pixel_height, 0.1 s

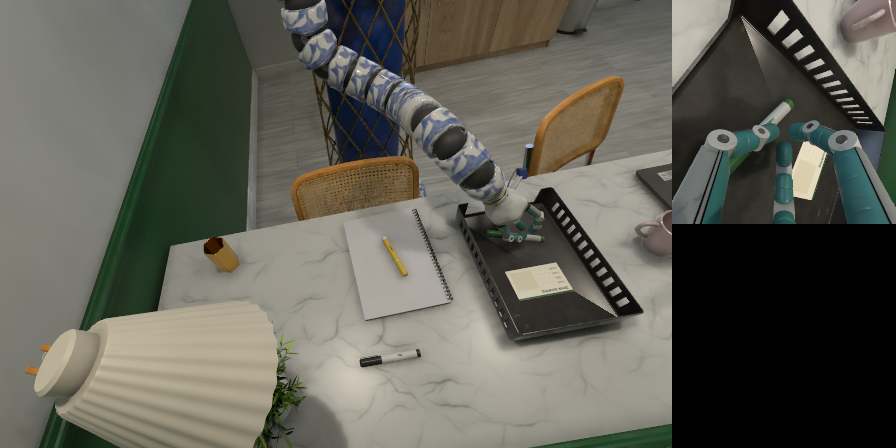R 383 693 416, 63 76 -17, 14 -33 -93, 11, tips 0 -14 145, 12 7 145, -11 6 144. Camera 748, -11 82 56, 99 13 0

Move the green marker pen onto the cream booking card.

R522228057500500500504t500497501i503502501m496502502
